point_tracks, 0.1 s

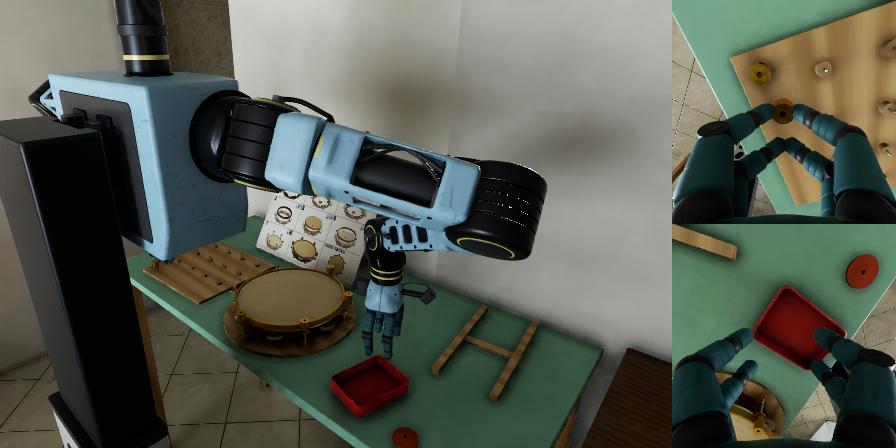R 92 223 869, 0 93 38, -33 36 -87, 56, tips 19 -36 131, 19 36 131, -19 35 131, -19 -36 131. L -501 100 1316, 1 92 39, 84 -21 50, 14, tips 19 14 131, 19 -16 131, -19 -5 128, -19 7 128. Base. Camera 651, 0 -92 -38
0: (384.9, 283.8, 0.823)
1: (386.8, 327.0, 0.902)
2: (377.5, 349.6, 0.836)
3: (0.019, -0.036, 0.131)
4: (0.019, 0.036, 0.131)
5: (-0.019, 0.035, 0.131)
6: (-0.019, -0.036, 0.131)
10: (158.3, 219.3, 1.270)
11: (170.7, 255.6, 1.325)
12: (158.8, 258.5, 1.308)
13: (0.019, 0.014, 0.131)
14: (0.019, -0.016, 0.131)
15: (-0.019, -0.005, 0.128)
16: (-0.019, 0.007, 0.128)
base: (0.000, 0.000, 0.000)

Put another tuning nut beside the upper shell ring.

0: (384.9, 283.9, 0.823)
1: (386.8, 327.0, 0.902)
2: (377.5, 349.7, 0.836)
5: (-0.019, 0.036, 0.131)
10: (163.1, 203.3, 1.246)
11: (173.1, 241.6, 1.296)
12: (166.0, 243.2, 1.287)
13: (0.019, 0.004, 0.127)
14: (0.019, 0.000, 0.124)
15: (-0.019, 0.001, 0.125)
16: (-0.019, 0.001, 0.125)
